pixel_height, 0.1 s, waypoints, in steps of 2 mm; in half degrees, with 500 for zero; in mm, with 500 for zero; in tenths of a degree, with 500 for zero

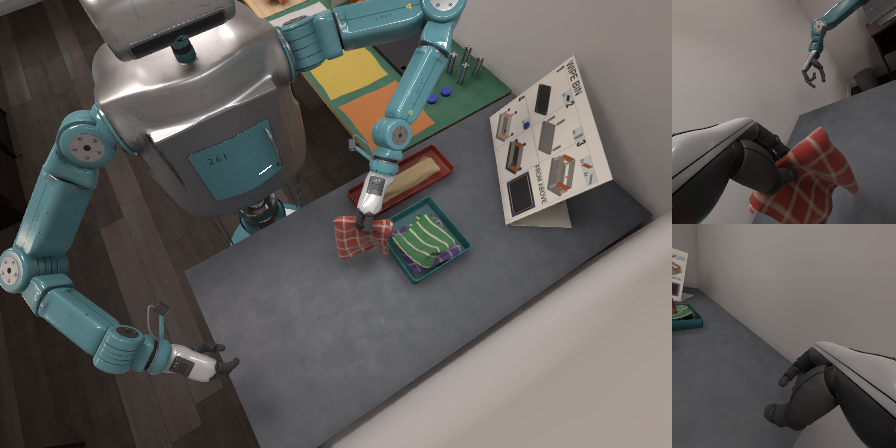R -286 858 97, 32 90 29, 80 -9 -59, 18, tips 15 24 125, 15 70 125, 6 44 74. L 32 798 388, -9 97 -23, 25 25 94, 0, tips 16 -41 123, 23 -56 125, 4 -57 124. Base. Camera 1781, -4 90 44, 100 5 0

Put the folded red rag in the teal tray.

R226354462500501500501t500499500i500500500m500501499 L370215495509490500500t502479491i497516493m501507497 B501500500
